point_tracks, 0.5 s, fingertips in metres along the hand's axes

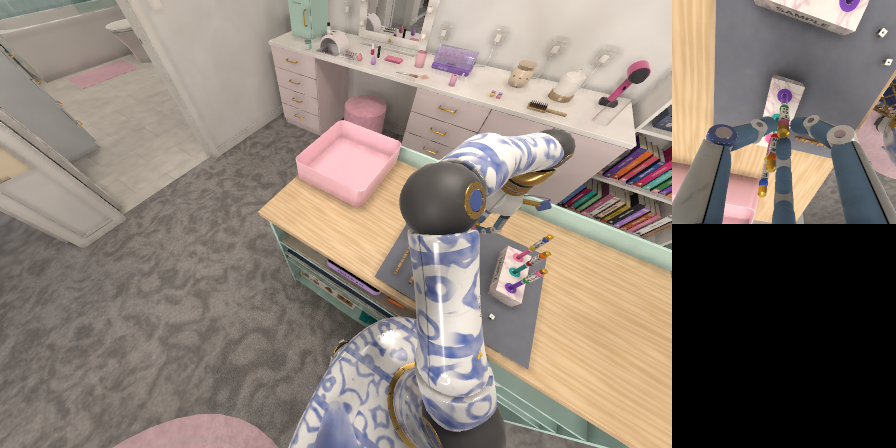R 402 -3 636, 1 55 84, -75 56 -36, 19, tips 0 -19 147, 15 8 147, -15 8 147. Base. Camera 715, 0 -56 -83
0: (503.1, 194.2, 0.535)
1: (480.3, 218.1, 0.643)
2: (473.2, 225.8, 0.628)
3 thumb: (0.000, -0.019, 0.147)
4 index: (0.015, 0.008, 0.147)
5 middle: (-0.015, 0.008, 0.147)
base: (0.000, 0.000, 0.000)

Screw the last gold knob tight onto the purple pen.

0: (503.1, 194.3, 0.535)
1: (478.3, 216.6, 0.646)
2: (474.9, 227.4, 0.626)
4 index: (0.017, 0.009, 0.147)
5 middle: (-0.017, 0.010, 0.147)
